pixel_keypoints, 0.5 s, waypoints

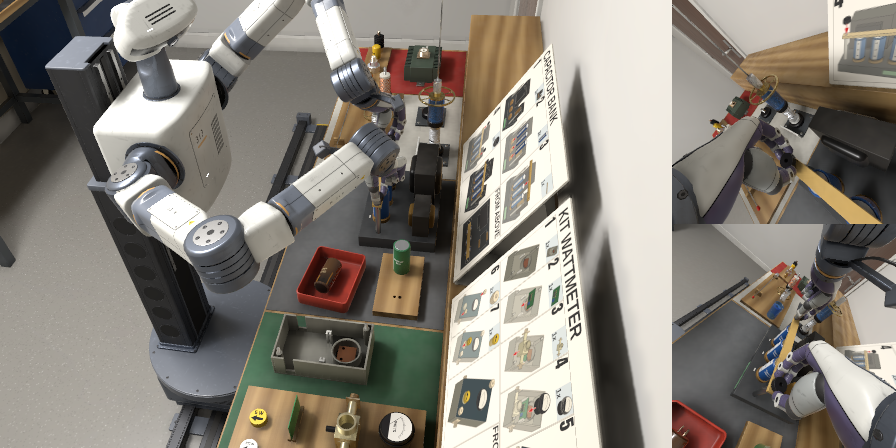R 88 -62 1267, 6 73 68, 24 -68 70, 16, tips 14 30 124, 25 61 126, 6 61 125, -10 40 60, -21 40 54. L 126 -203 1409, 6 72 69, -66 55 -51, 16, tips 15 -31 124, 24 -62 126, 6 -62 125, -9 -40 59, -21 -40 54. Base. Camera 986, -7 -72 -69

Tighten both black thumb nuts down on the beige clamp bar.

R540385499536457508545452492t504515495i498490496m500494498r500501497l500501498 L552303499548369507557369493t500485495i499509497m500506498r499498497l500498497 B500500500
